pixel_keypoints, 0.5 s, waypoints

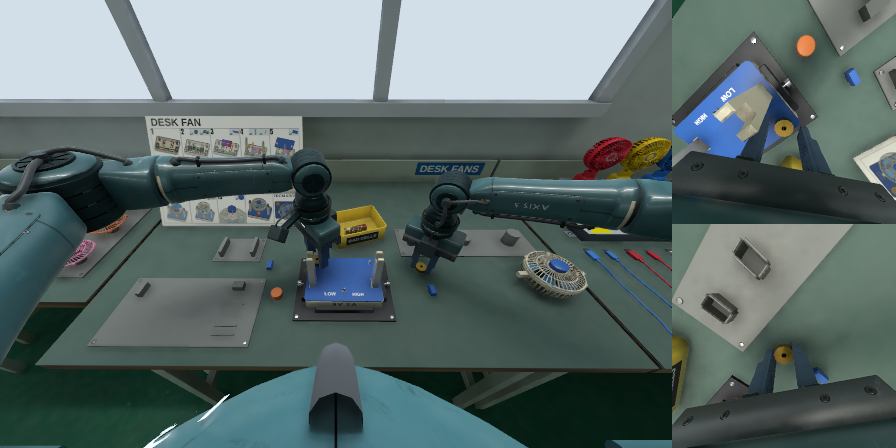R 205 99 537, 0 75 66, 82 38 -44, 24. L -42 71 502, 0 74 67, -61 -53 59, 39. Base. Head 0 42. Camera 450, 0 -74 -67

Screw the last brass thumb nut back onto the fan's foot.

R599505500577556495591565505 L467440364459511369487521407 B500500500 E500500
